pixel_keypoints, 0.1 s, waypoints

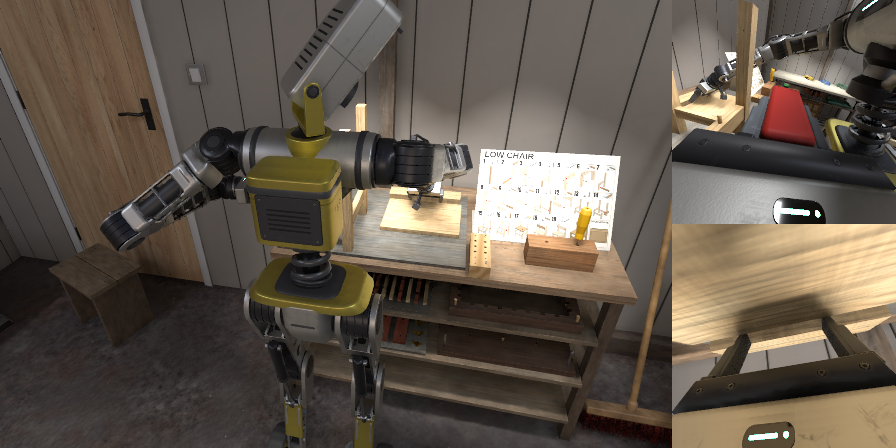R 340 -97 1668, 21 30 93, -96 -11 25, 100. L -151 -107 1242, 99 -1 -12, -9 54 -84, 42. Base. Camera 1620, -4 -85 -53

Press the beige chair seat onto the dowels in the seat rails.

R586451473603478472570473472 L405443500445448503448436497 B499500500
